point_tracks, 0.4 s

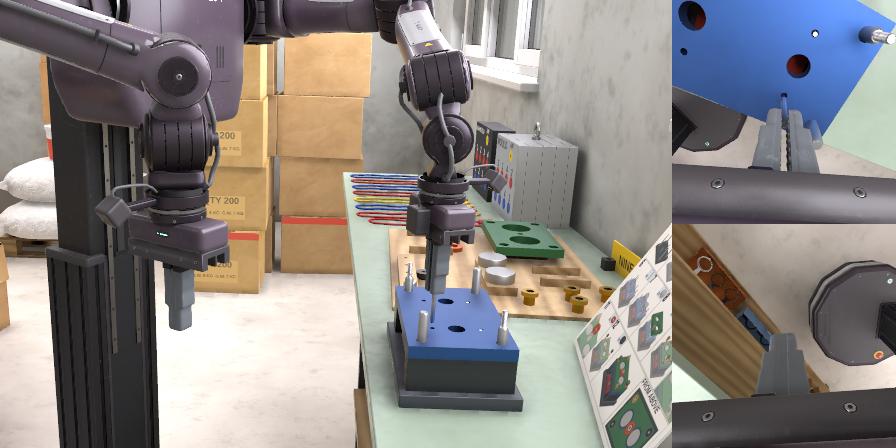R -181 109 834, -3 97 26, -86 -16 49, 0. L 141 84 1014, -4 97 26, 34 25 -91, 4. Base. Camera 491, 3 -97 -26
0: (176.8, 217.0, 0.803)
1: (185.9, 318.9, 0.829)
2: (173.0, 315.1, 0.839)
10: (440.8, 199.9, 0.983)
11: (438.5, 285.5, 1.003)
12: (430.5, 279.9, 1.025)
base: (0.000, 0.000, 0.000)

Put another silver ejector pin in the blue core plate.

0: (177.0, 216.9, 0.803)
1: (186.2, 318.8, 0.829)
2: (173.0, 314.9, 0.839)
10: (440.3, 205.5, 0.986)
11: (437.3, 290.3, 1.008)
12: (430.8, 285.6, 1.026)
